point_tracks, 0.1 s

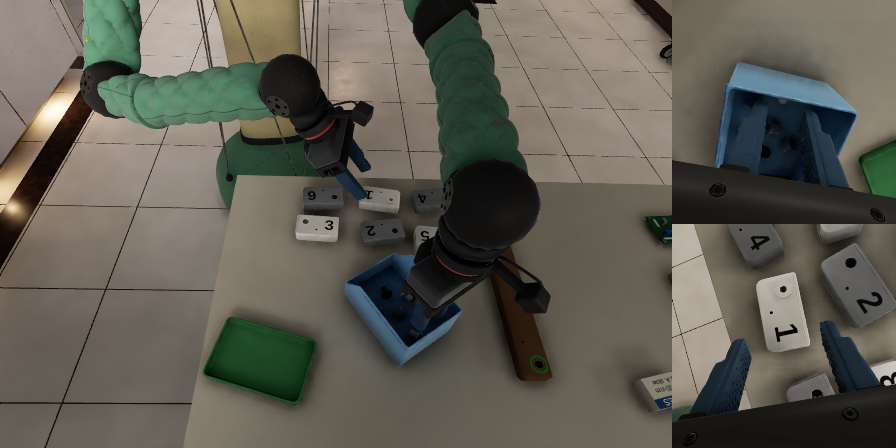R 45 -81 698, 54 57 62, -15 79 -59, 58. L 127 122 530, -10 68 73, -80 38 -47, 27. Camera 569, 4 -60 -80
0: (322.8, 129.5, 0.623)
1: (362.6, 162.6, 0.721)
2: (357.6, 194.1, 0.674)
10: (457.5, 259.0, 0.443)
11: (416.0, 321.8, 0.519)
12: (440.0, 305.0, 0.541)

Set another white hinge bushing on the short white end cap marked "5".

0: (323.0, 129.5, 0.623)
1: (362.9, 162.7, 0.720)
2: (357.9, 194.2, 0.674)
10: (451.8, 274.2, 0.461)
11: (412.3, 332.8, 0.537)
12: (435.7, 316.3, 0.559)
